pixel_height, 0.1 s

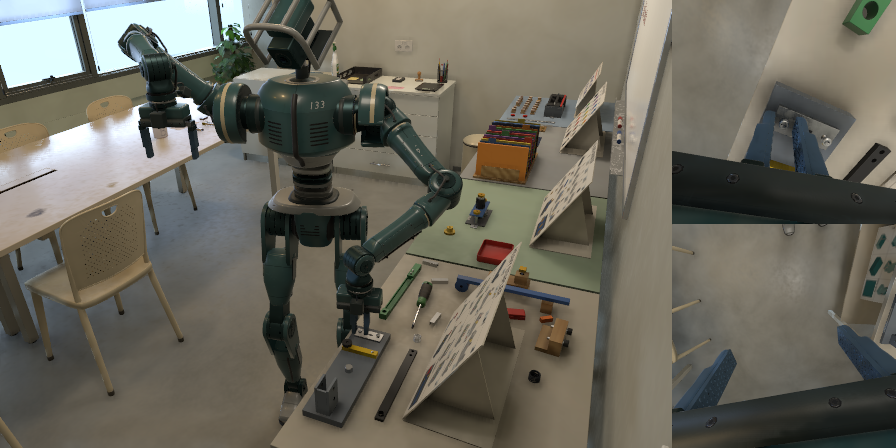R -422 440 1252, 0 100 0, 98 0 -18, 110. L 33 886 1105, 0 100 0, 97 0 -23, 21. Base. Camera 925, -2 46 89, 100 3 0

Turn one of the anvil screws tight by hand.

R171152485 L359328039499444500500 B500500500
